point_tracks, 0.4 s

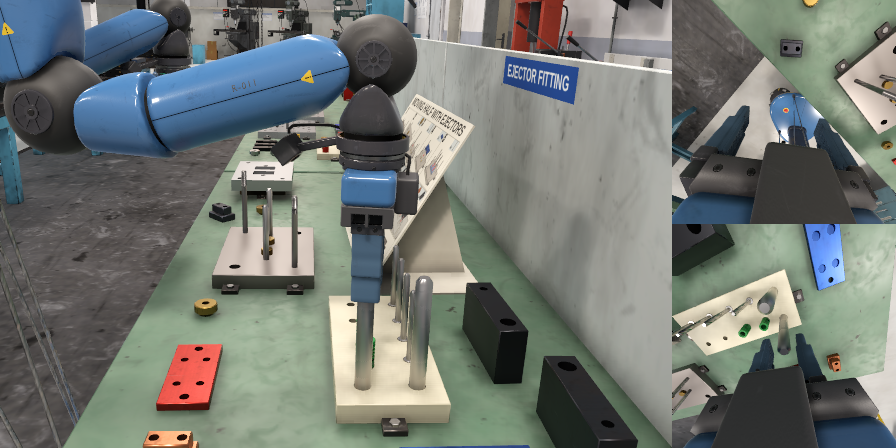R 32 59 635, -2 95 31, -12 30 -95, 34. L -310 -168 1202, -2 95 31, 60 26 -76, 94. Base. Camera 398, 2 -95 -31
0: (370.8, 166.2, 0.598)
1: (368.0, 270.6, 0.660)
2: (364.2, 291.1, 0.609)
10: (172.3, 73.4, 1.165)
11: (188.3, 141.2, 1.159)
12: (164.4, 132.3, 1.245)
base: (0.000, 0.000, 0.000)

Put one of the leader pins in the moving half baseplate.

0: (369.2, 214.1, 0.612)
1: (367.0, 311.8, 0.675)
2: (363.2, 335.2, 0.624)
